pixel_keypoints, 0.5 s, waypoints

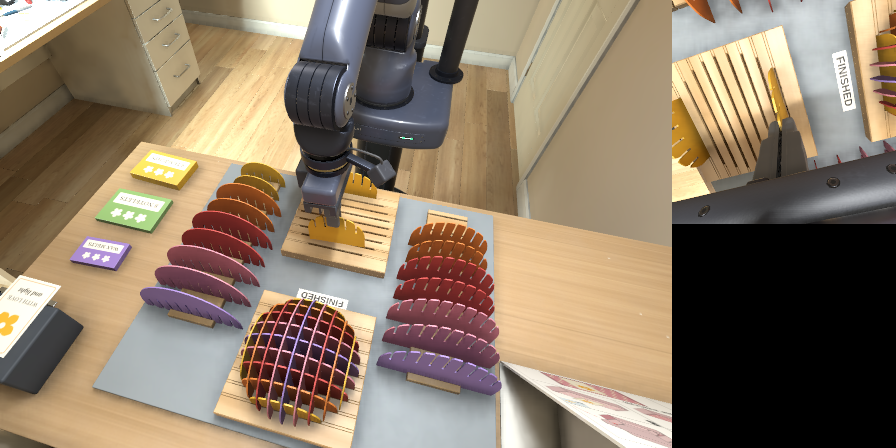R -3 -10 593, 7 62 78, -25 77 -59, 1. Base. Camera 1441, 2 -60 -80

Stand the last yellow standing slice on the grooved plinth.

R492413510499487506496498511 B500500500
